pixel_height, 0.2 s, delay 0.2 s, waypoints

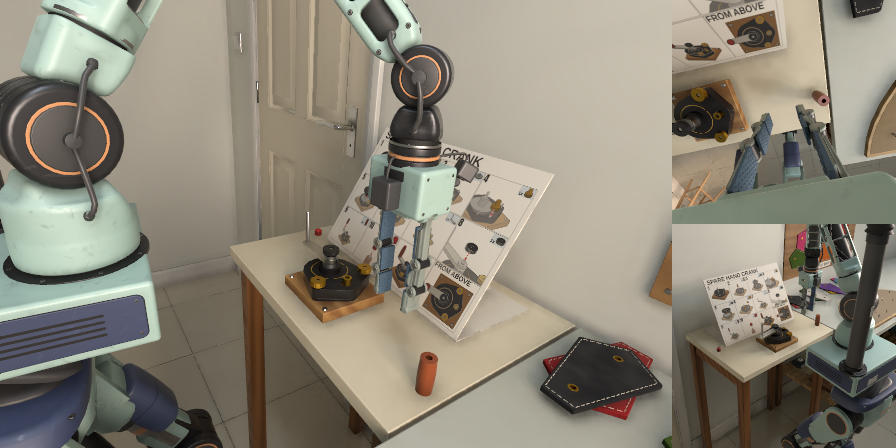R 102 298 484, 0 100 0, 56 0 -83, 44. Base. Camera 416, 2 39 92, 100 -5 0

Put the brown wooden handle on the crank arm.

R431331096500500499500 B499500500
